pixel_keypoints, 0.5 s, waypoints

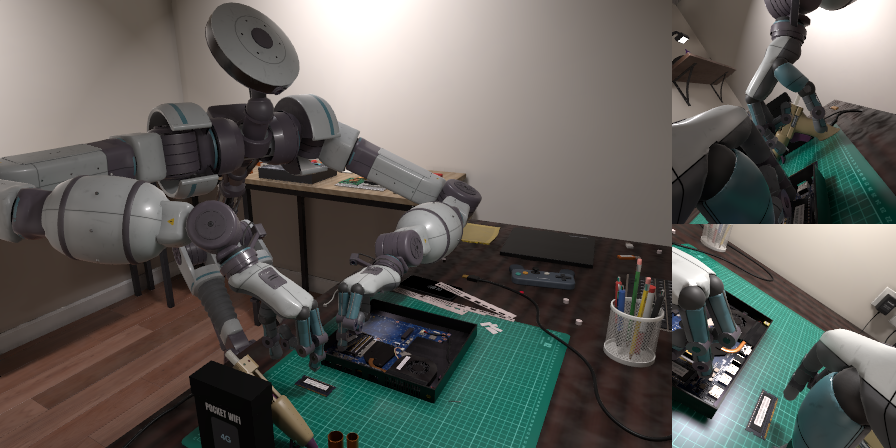R -70 221 808, 9 95 30, 84 9 -54, 39, tips 21 17 153, 22 98 154, 9 55 93. L 19 222 896, -25 93 -25, 38 34 86, 0, tips 29 -54 100, 26 -60 154, 8 -54 93. Base. Camera 1273, -3 -95 -31

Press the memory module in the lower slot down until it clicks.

R449597500444687502473700498t500500500i500500500m500500500 L525583500t500500499i500503499m500500501 B500500500
